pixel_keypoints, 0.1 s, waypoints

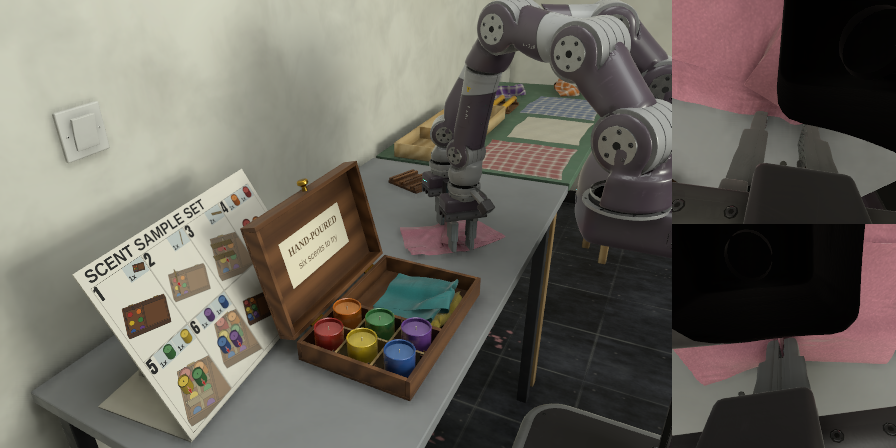R 265 -14 1371, 6 90 43, -97 16 -19, 3. L 287 45 1269, 6 89 46, 99 -13 11, 30. Base. Camera 650, -6 -89 -45

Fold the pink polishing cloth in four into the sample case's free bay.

R606423500608490499602491500 L626459501633527501613532501 B500500500
